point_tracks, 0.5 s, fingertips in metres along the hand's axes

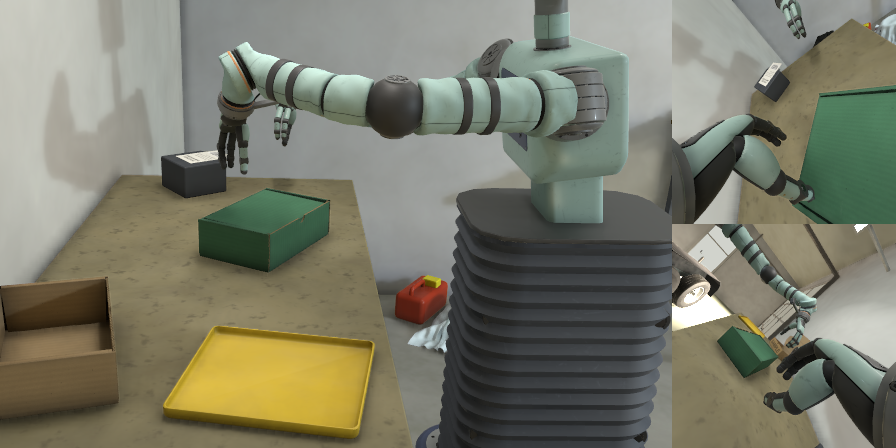R -121 -197 1724, -10 97 -22, -9 -23 -97, 29, tips 13 19 104, 18 60 105, 4 60 105. L -186 -109 1395, 2 97 23, 47 20 -86, 68, tips 13 1 105, 17 -79 105, 4 -79 106. Base. Camera 537, 4 -94 -34
0: (288.2, 88.2, 1.751)
1: (284.1, 140.6, 1.748)
2: (280.7, 133.3, 1.701)
3 thumb: (0.013, 0.019, 0.104)
4 index: (0.018, 0.060, 0.105)
5 middle: (0.004, 0.060, 0.105)
10: (231.3, 98.9, 1.367)
11: (243.4, 167.4, 1.358)
12: (226.6, 161.3, 1.433)
13 thumb: (0.013, 0.001, 0.105)
14 index: (0.017, -0.079, 0.105)
15 middle: (0.004, -0.079, 0.106)
base: (0.000, 0.000, 0.000)

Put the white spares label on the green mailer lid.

0: (289.7, 89.5, 1.742)
1: (276.6, 140.7, 1.764)
2: (277.5, 138.5, 1.715)
4 index: (0.017, 0.061, 0.106)
10: (231.3, 98.9, 1.367)
11: (243.4, 167.5, 1.357)
12: (226.6, 161.3, 1.433)
